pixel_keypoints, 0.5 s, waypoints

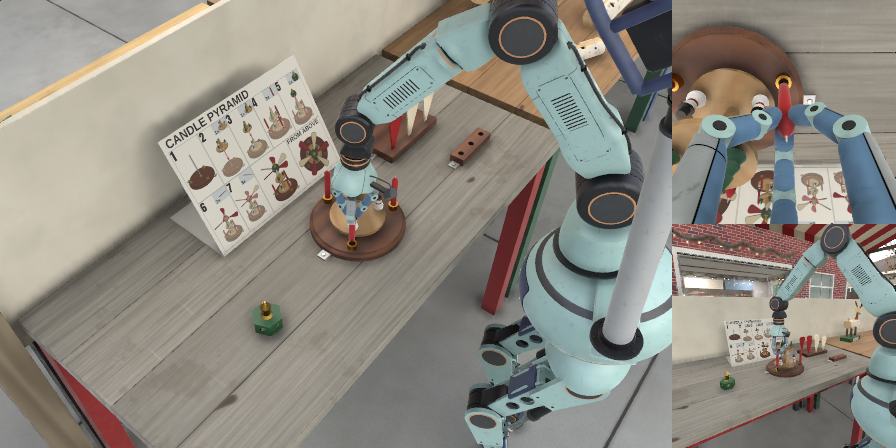R 36 -23 1390, -1 68 73, -93 26 -25, 7, tips 0 -11 146, 11 7 146, -10 6 146. Base. Camera 1149, -1 -67 -74

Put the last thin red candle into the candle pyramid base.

R518431509524487509509493508t500521487i474484480m526485479
